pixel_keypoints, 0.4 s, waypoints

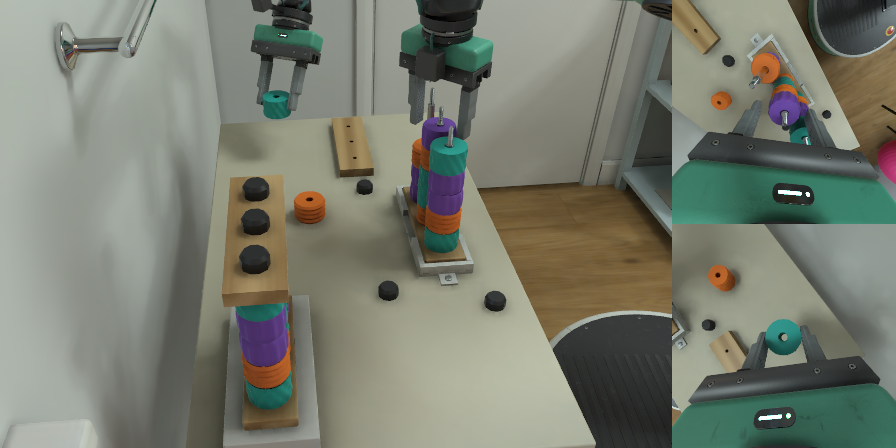R -102 -213 1153, -19 98 11, -93 -21 31, 47. L 142 -139 910, 2 80 59, 76 37 -53, 64. Base. Camera 616, -2 -80 -59

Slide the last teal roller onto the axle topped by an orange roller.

R488185439494300441461293437 L583162457611305469558280471 B500500500
